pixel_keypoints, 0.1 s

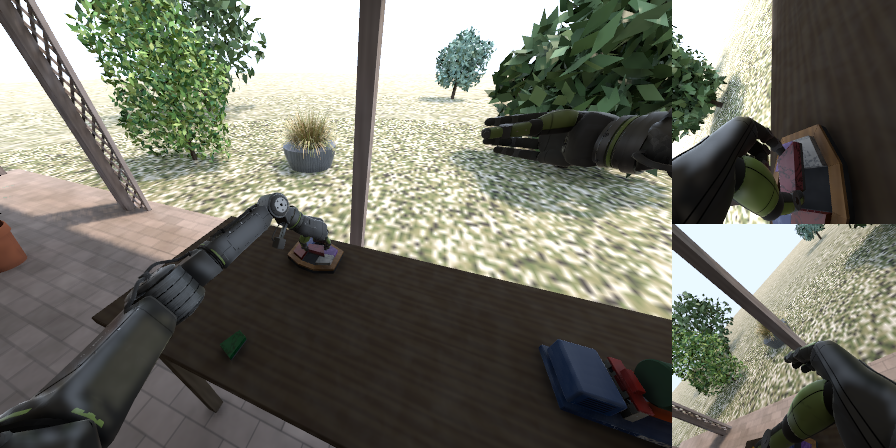R 259 -159 373, -85 -17 50, 52 -42 74, 96, tips 15 -12 123, 21 106 124, 4 106 125, -13 107 122, -28 104 102. L -64 79 742, -2 61 79, -100 4 -5, 30, tips 15 -15 125, 15 -76 125, 7 -45 63, -10 -43 56, -22 -42 51. Base. Camera 566, 0 -82 -58

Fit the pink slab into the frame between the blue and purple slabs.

R754350498652363499652351499 L477502500474534501484533499t500484498i501515498m500501501r500501500l500500500 B500524480
